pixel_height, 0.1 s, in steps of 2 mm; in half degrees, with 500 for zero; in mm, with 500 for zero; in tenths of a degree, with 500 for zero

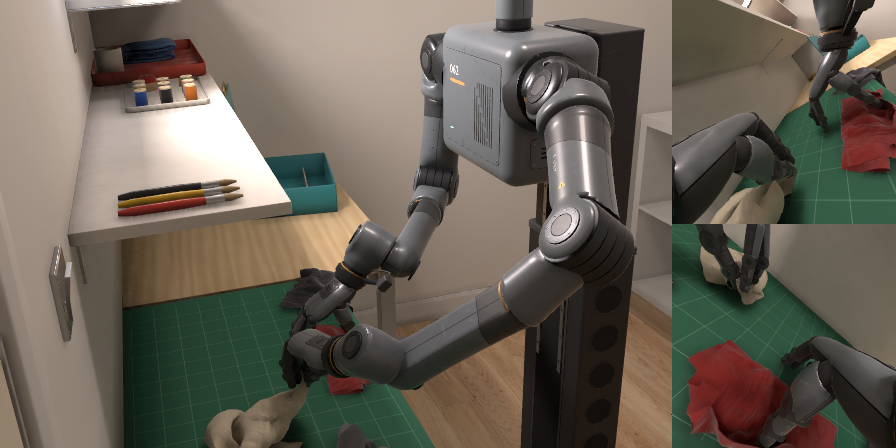R -58 771 1256, 4 100 2, -97 4 -25, 96, tips 16 -11 122, 28 100 125, 6 104 125, -18 104 121. L -93 723 1094, -29 90 33, 62 44 -65, 0, tips 15 -40 125, 24 -51 125, 6 -51 126, -13 -47 121. Base. Camera 1581, -2 38 93, 100 6 0

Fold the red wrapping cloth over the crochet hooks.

R333347404t500501501i500505499m500501500r500501500 L305374429t504476491i499513495m500510495r500500500 B500500500
